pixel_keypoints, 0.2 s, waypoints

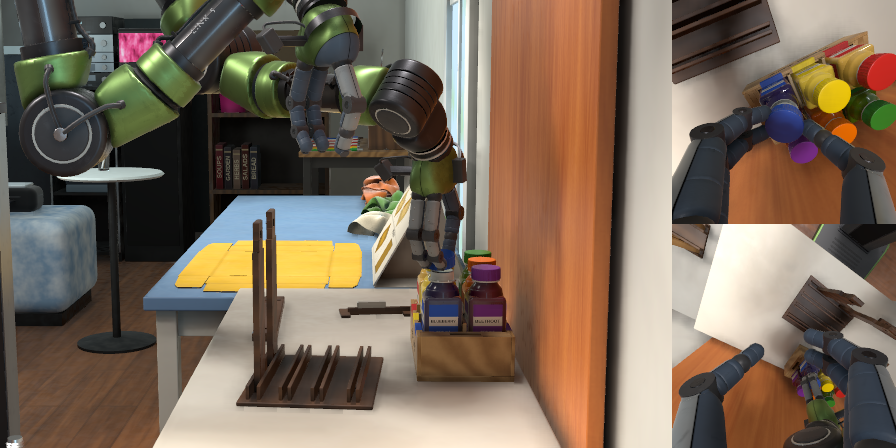R -9 -96 1236, 1 99 16, -55 -13 82, 41, tips 0 -30 145, 12 28 147, -12 29 146. L 140 39 1444, 8 96 27, 51 -27 81, 29, tips 0 26 145, 12 -21 147, -12 -21 147. Base. Camera 425, 0 -99 -15

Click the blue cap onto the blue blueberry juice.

R490217500507377498476372501t500500500i500499500m500500500 L598421501608544497596555505t500479492i500518493m500517494 B500500500
